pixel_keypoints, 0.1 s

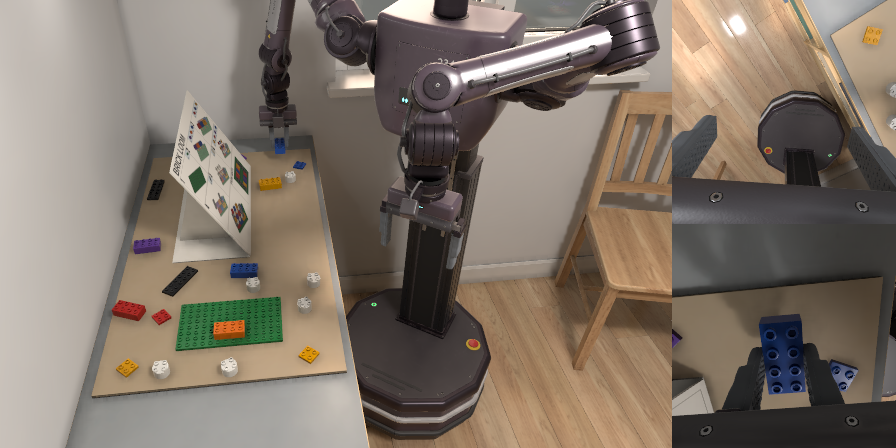R -176 -252 1710, -1 78 62, 99 -6 9, 31. L 141 42 940, 0 78 62, -87 -31 38, 110. Base. Camera 1730, 0 -78 -62

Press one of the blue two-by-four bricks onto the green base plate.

R440325472439379474445378473 L587451499546518500616555500 B500500500
